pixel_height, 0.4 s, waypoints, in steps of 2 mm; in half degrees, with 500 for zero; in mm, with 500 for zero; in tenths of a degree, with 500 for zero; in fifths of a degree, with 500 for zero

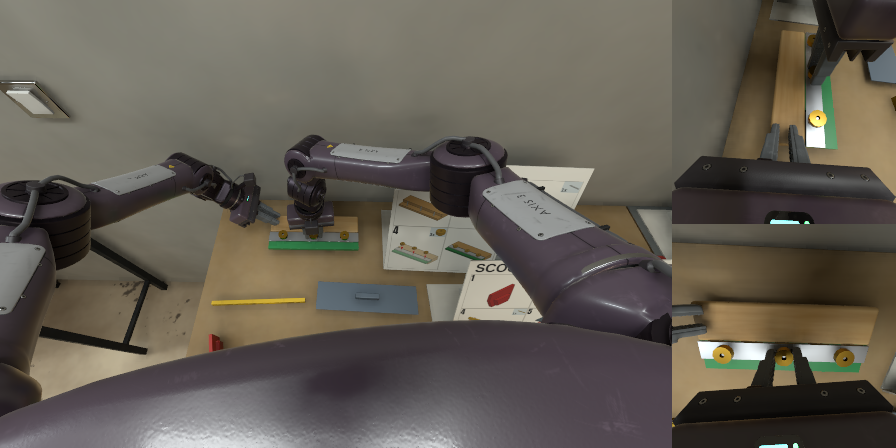R -61 700 370, 0 100 0, 99 0 11, 25. L -174 701 420, 65 76 -1, -1 0 -100, 13. Base. Head -8 60. Camera 1582, 0 87 50, 100 0 0

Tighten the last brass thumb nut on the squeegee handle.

R312233441500603500488 L274219437500500501500 B500500500 E499500
